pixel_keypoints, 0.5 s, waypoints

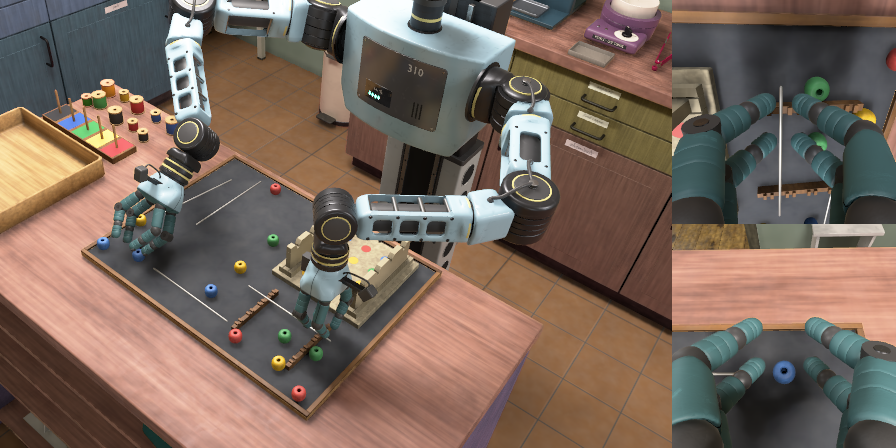R -376 29 1243, -52 85 -8, -79 -45 41, 32, tips 19 -24 131, 19 24 131, -19 25 131, -19 -24 131. L -25 167 1148, -10 81 58, -59 42 -69, 11, tips 19 14 131, 19 -14 131, -19 -14 131, -19 14 131. Base. Camera 949, 8 -74 -67

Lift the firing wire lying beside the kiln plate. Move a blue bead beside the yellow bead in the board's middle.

R333453510309545510289524511t500500500i500500500m500500499r500500500 L493574519478662513489650514t500501500i500500500m500500500r500500500
